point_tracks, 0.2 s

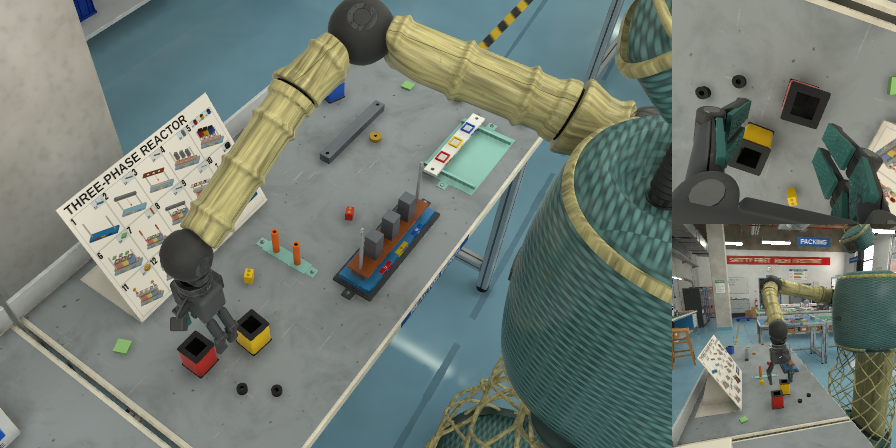R -242 198 1307, 1 64 77, -81 -45 38, 80. Base. Camera 1253, 0 -64 -77
0: (196.8, 291.9, 1.215)
1: (227.1, 340.9, 1.288)
2: (188.2, 314.3, 1.326)
base: (0.000, 0.000, 0.000)

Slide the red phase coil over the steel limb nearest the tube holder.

0: (182.5, 299.7, 1.221)
1: (212.7, 348.1, 1.294)
2: (174.4, 321.2, 1.332)
